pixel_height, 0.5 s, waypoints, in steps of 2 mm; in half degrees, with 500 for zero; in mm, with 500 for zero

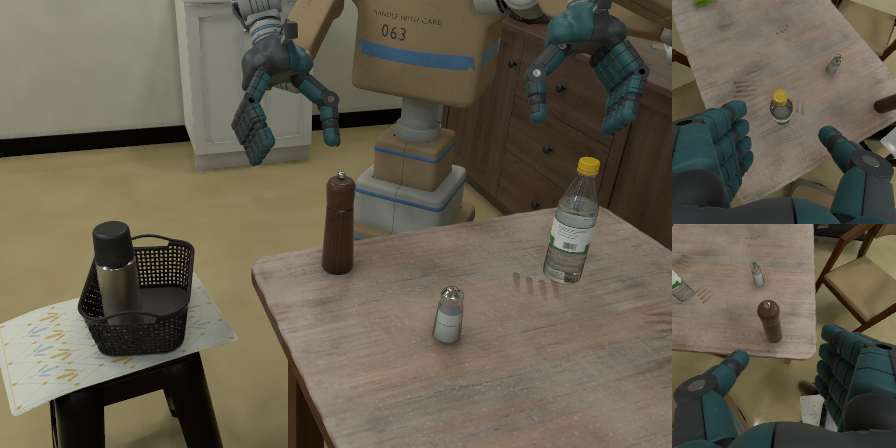R -54 410 1021, 28 75 -60, -91 1 -42, 102, tips 0 -66 180, 43 63 184, 14 63 184, -14 63 184, -43 63 184. L 415 343 1013, -6 82 -57, -99 0 10, 102, tips 0 65 180, 43 -62 184, 14 -62 184, -14 -62 184, -43 -62 184. Camera 1369, 2 49 87, 100 -4 0

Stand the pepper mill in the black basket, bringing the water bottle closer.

R313132486497491500501t500499500i500500500r500500500l500500500 L578111513500500500501t500501500i500500500m500500500r500500500l500500500
